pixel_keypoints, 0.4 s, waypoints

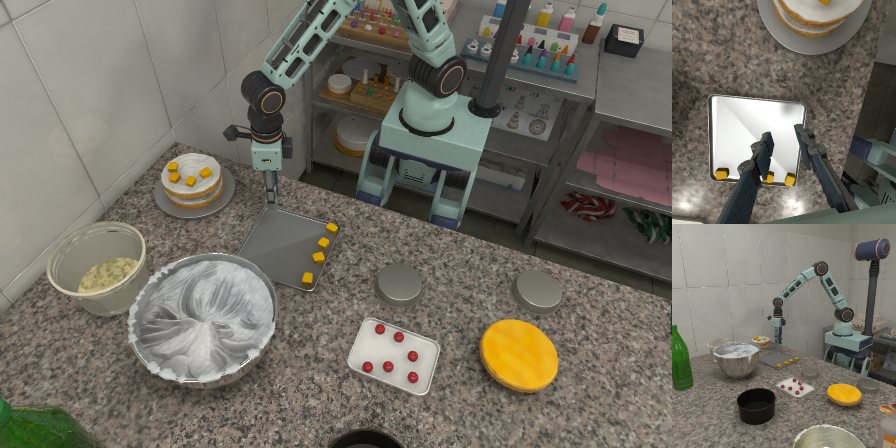R -149 -68 1115, -4 64 76, -3 -77 64, 37. Base. Camera 1784, 3 -65 -76

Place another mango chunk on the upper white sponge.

R480443487473509490485484487 B500500500
